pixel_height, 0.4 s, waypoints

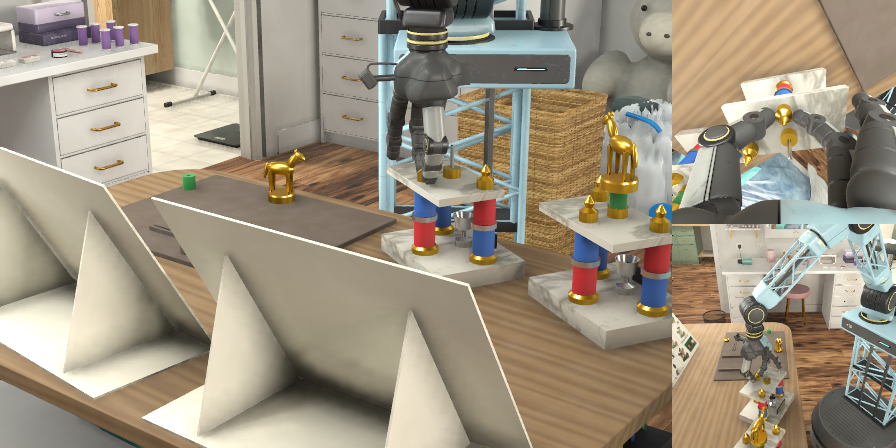R 128 491 1625, 0 100 0, -16 0 99, 22, tips 0 -24 175, 30 97 176, 0 22 178, -30 100 175. Camera 659, -1 34 94, 100 2 0

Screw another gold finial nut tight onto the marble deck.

R425164168500444500505t500497500i500500500m500503499r500500500
